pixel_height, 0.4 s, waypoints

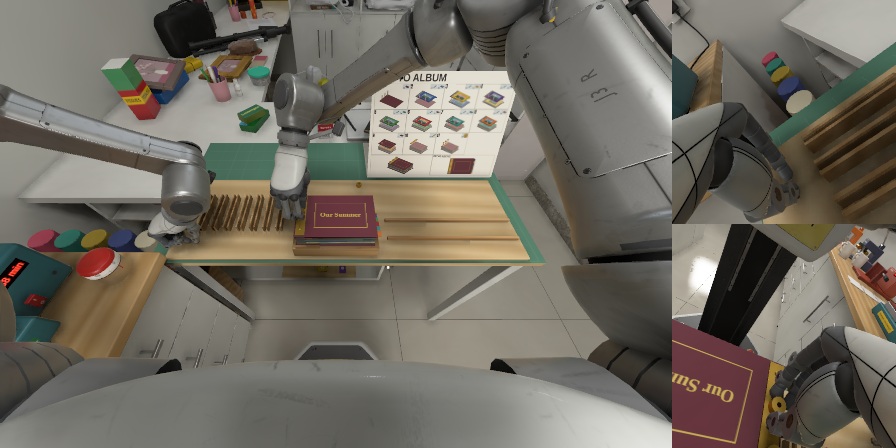R -86 424 338, 1 100 0, -26 1 -96, 12, tips 16 35 134, 26 65 135, 6 62 135, -11 44 71. L -385 513 305, 0 100 0, 100 0 0, 0, tips 17 -41 133, 18 -62 134, 7 -47 79, -11 -44 69. Base. Head 0 55. Camera 536, 0 82 57, 100 0 0

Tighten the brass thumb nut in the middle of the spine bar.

R300209113500612501488t502518494i499490498m500493496r500500497 L191240019500500500503t500504501i499496501m500500500r500500500 B500500500 E500500
